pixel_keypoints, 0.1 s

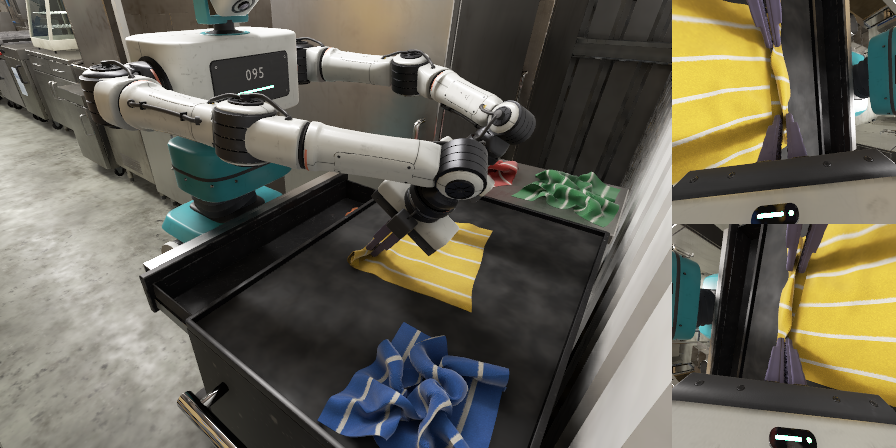R 74 42 688, -33 43 84, 68 73 -11, 2. L 157 -19 788, -57 60 56, -67 -73 10, 9. Base. Camera 1382, 0 -85 -53

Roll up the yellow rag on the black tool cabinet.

R572485494534519496549543492 L616423495569474496582494493
